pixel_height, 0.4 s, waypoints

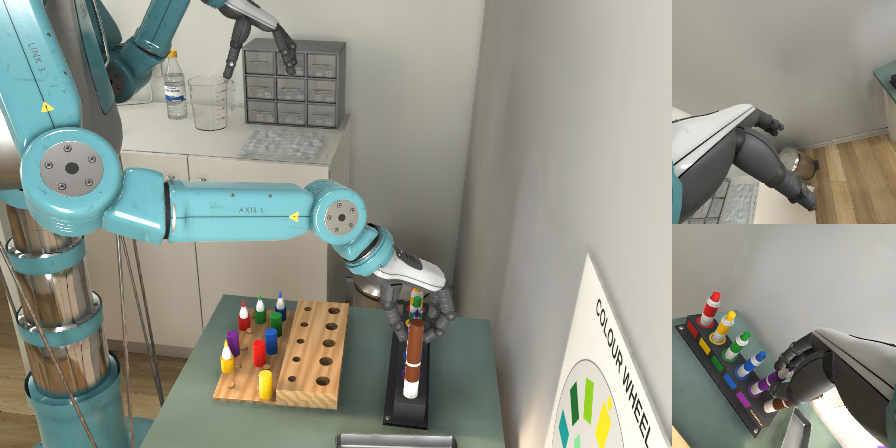R 113 517 711, 6 100 0, 99 -6 12, 17, tips 14 33 124, 24 65 125, 6 63 125. L -134 290 1189, 0 100 0, -94 0 -33, 96, tips 15 12 123, 21 -106 124, 4 -106 125. Base. Camera 630, 1 45 89, 100 -2 0

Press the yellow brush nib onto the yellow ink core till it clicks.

R413329113500500500503t501497500i500499500m501501500 L259069340
